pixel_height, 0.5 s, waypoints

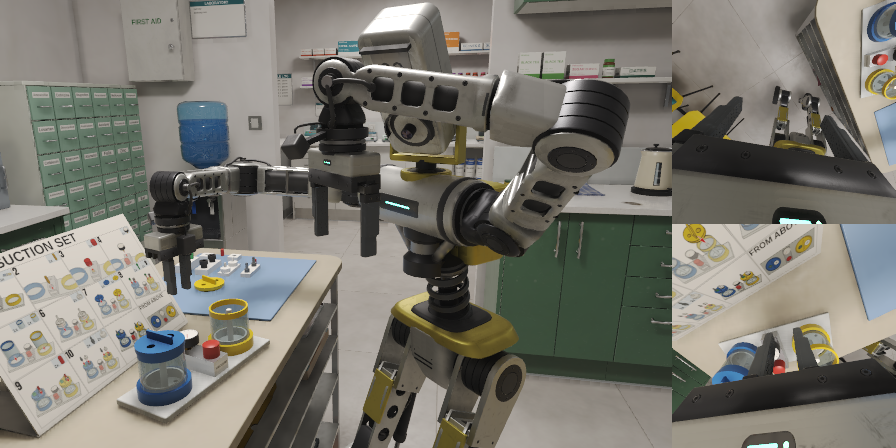R -331 372 936, 0 100 -1, 52 1 85, 26. L 8 188 651, 0 100 0, -53 0 84, 110. Base. Camera 520, 0 25 97, 100 1 0

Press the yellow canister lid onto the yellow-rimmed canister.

R196267118501510499500 L342236333500500500500 B500500500
